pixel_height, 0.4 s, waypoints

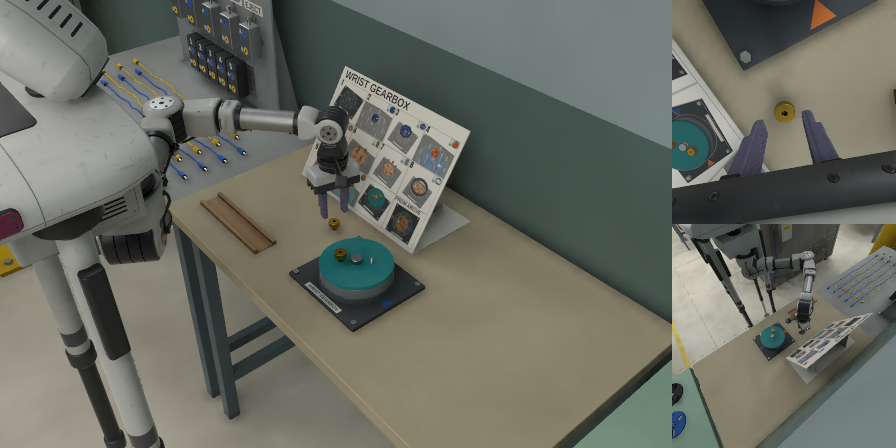R -19 941 1260, 0 100 0, -90 0 -43, 40. Base. Camera 998, -1 62 79, 100 2 0

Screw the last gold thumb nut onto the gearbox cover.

R333209057500392499500 B500500500
